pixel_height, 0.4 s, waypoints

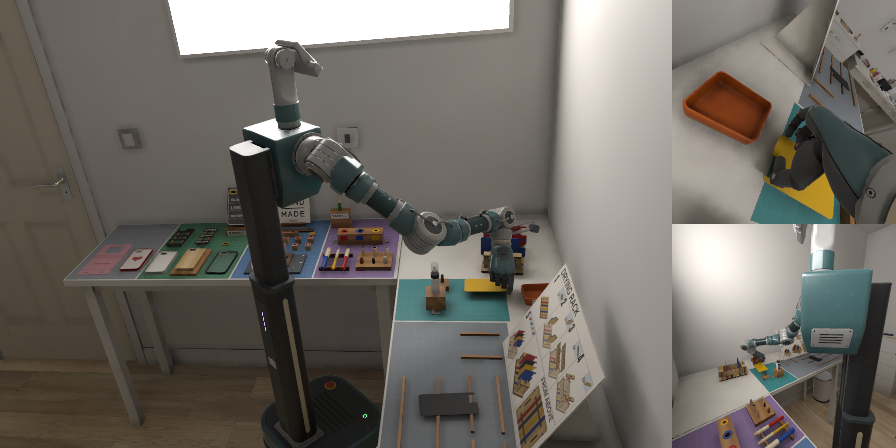R 415 1093 1553, -1 100 0, -15 0 -99, 20, tips 17 22 107, 18 70 107, 7 44 64, -10 42 57, -22 41 52. Base. Camera 1115, -5 46 89, 99 11 0

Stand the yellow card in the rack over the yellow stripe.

R506270077507486489485t501516494i502486494m500501500r500500500l500500500 B500500500
